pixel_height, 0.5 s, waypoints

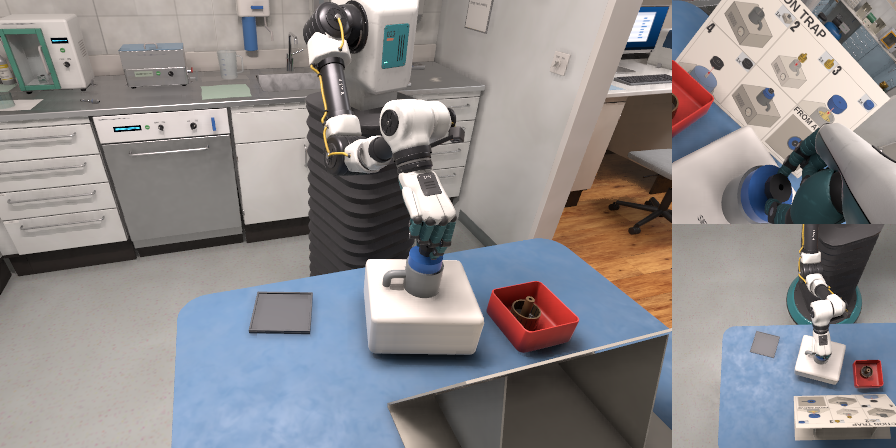R 172 431 586, -3 100 -1, 40 0 -92, 13, tips 15 27 124, 16 65 125, 7 45 63, -10 43 56, -22 42 51. Base. Camera 623, 1 55 84, 100 -2 0

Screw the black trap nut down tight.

R426246192493628458488t502513497i502487496m500500500r500500500l500500500 B500500500
